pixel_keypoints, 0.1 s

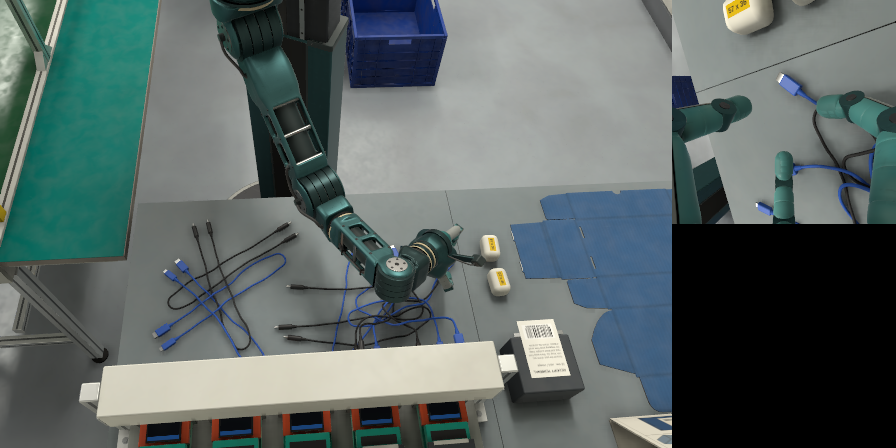R 221 71 1160, 33 13 94, -61 78 11, 64, tips 0 -40 147, 35 20 147, -35 20 147. Base. Camera 1086, 4 -52 -85

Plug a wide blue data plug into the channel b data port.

R591551515613531513587580514t500500500i500500499m500500500 B500500500
